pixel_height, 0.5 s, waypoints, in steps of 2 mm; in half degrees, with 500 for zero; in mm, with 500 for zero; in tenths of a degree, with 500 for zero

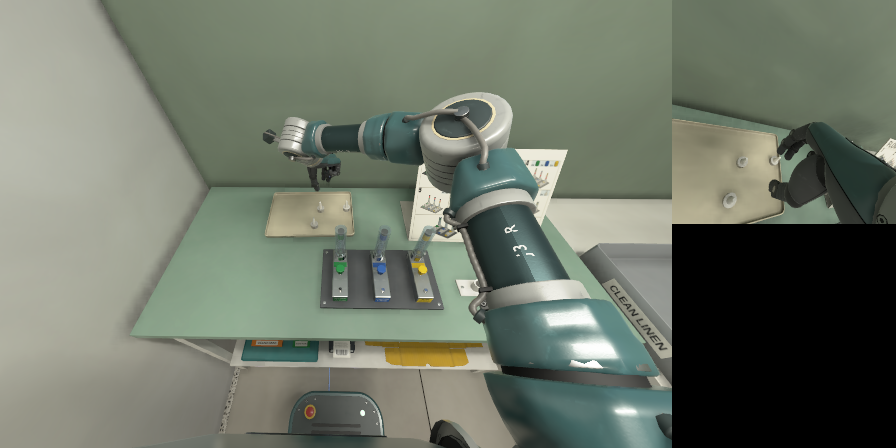R -45 450 543, 1 100 -1, 48 0 88, 37, tips 15 21 125, 24 73 126, 7 73 126, -10 40 66, -21 39 60. Base. Camera 1477, 0 77 64, 100 0 0

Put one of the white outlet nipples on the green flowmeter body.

R318196464501465501501t500500500m500500500r500500500l500500500 B500500500
